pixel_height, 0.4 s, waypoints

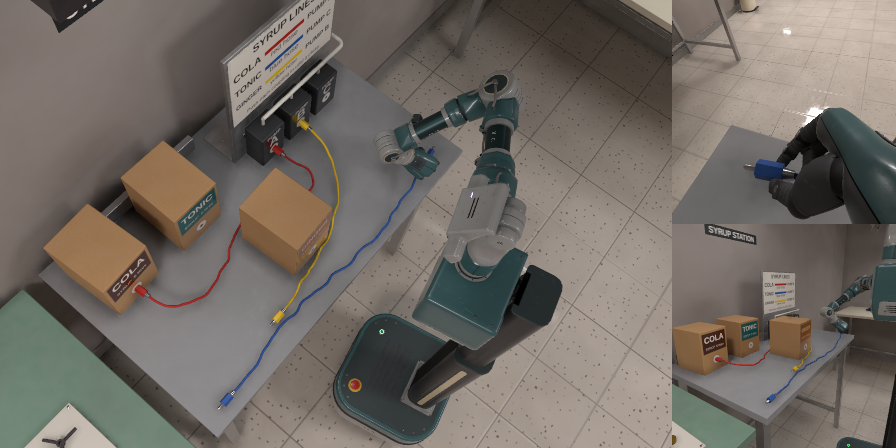R 421 1615 944, 27 76 58, 82 14 -56, 4, tips 14 34 124, 16 61 124, 6 45 62, -10 43 56, -22 42 50. Base. Camera 1665, 8 91 40, 100 -9 0

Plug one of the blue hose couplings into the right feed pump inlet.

R407139082504468512496t503515495i502486495m500500500r500500500l501499501 B500500500
